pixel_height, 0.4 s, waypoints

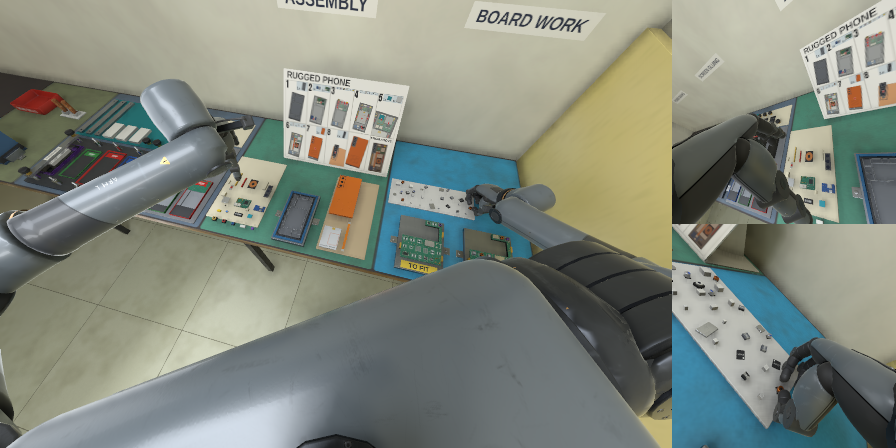R 478 665 429, 0 100 1, -2 -1 100, 2, tips 17 33 107, 25 60 109, 6 44 75, -13 40 67. L -253 408 409, 0 100 0, 34 0 -94, 96, tips 17 13 122, 29 -106 123, 6 -107 125, -18 -107 121. Base. Camera 676, 0 88 48, 100 0 0

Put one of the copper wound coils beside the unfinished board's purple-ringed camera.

R470207007500500500498t500505500i500495500m500500499r500500500 L233157268 B500500500
